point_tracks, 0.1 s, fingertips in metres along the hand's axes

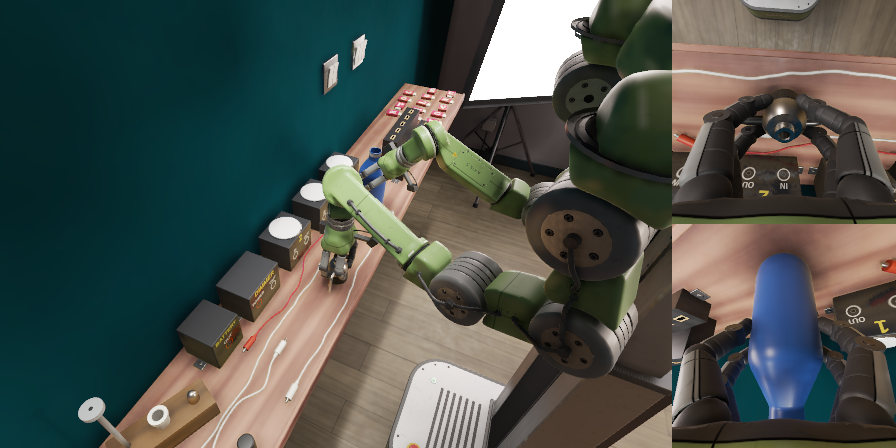R 111 -135 1125, -43 24 87, -75 44 -49, 66, tips 19 -40 146, 18 43 147, -18 44 147, -18 -42 147. L 7 107 949, -2 73 68, -39 62 -68, 24, tips 19 20 146, 18 -20 146, -18 -24 146, -18 25 147. Base. Camera 766, 2 -74 -68
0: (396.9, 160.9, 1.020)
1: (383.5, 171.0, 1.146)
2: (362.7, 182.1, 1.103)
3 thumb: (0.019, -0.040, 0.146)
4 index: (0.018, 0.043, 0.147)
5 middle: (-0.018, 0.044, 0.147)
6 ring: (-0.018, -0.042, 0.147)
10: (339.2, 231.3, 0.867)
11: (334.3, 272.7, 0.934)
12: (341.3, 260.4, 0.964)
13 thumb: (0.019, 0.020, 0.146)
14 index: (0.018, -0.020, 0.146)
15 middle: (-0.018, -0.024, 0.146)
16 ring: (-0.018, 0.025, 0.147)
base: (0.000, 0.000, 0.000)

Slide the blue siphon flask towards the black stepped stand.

0: (397.9, 155.1, 1.025)
1: (382.5, 166.4, 1.147)
2: (365.4, 175.5, 1.111)
3 thumb: (0.018, -0.010, 0.139)
4 index: (0.018, 0.002, 0.136)
5 middle: (-0.018, 0.002, 0.136)
6 ring: (-0.018, -0.002, 0.136)
10: (339.7, 221.2, 0.847)
11: (336.7, 260.9, 0.922)
12: (339.9, 255.2, 0.936)
13 thumb: (0.019, 0.003, 0.139)
14 index: (0.018, 0.006, 0.134)
15 middle: (-0.018, 0.006, 0.133)
16 ring: (-0.018, -0.006, 0.133)
